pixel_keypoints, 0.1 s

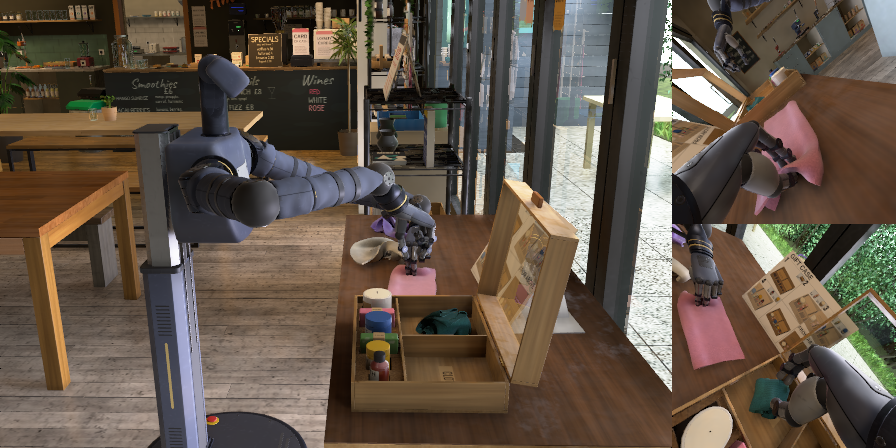R 184 67 1585, 3 95 30, 89 -15 42, 27, tips 15 26 124, 23 68 125, 6 67 125, -10 40 66, -22 40 59. L 224 137 1973, -2 100 -1, 15 2 99, 9, tips 16 -28 126, 25 -52 126, 7 -52 127, -10 -40 66, -22 -39 59. Base. Camera 743, -2 -95 -30

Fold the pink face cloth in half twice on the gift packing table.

R576468500569543501583538499t500500500i500500500m500500500r500500500l500500500 L575508501574568499574569503t501476493i496509496m499509494r500500497l501500498 B500500500
